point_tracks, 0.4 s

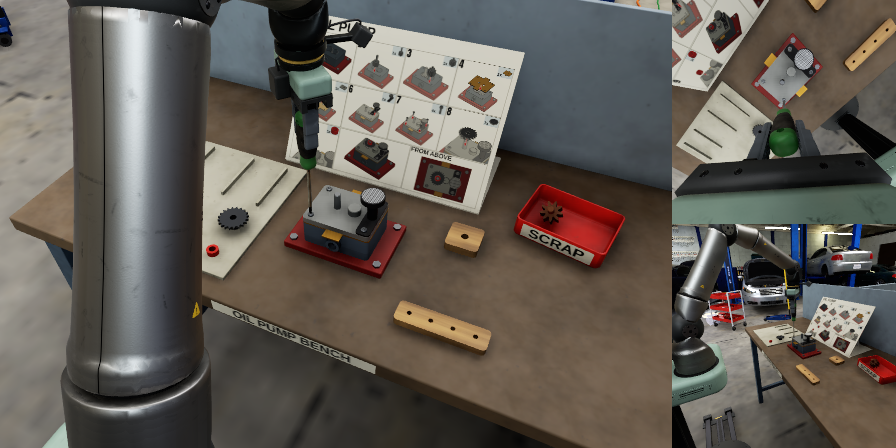R -46 -138 846, 1 71 70, 39 64 -66, 33. Camera 741, -1 -71 -70
0: (300.5, 60.0, 0.762)
1: (299.2, 123.2, 0.864)
2: (311.3, 141.7, 0.829)

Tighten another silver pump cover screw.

0: (301.2, 64.2, 0.767)
1: (302.2, 132.3, 0.858)
2: (309.3, 138.9, 0.845)
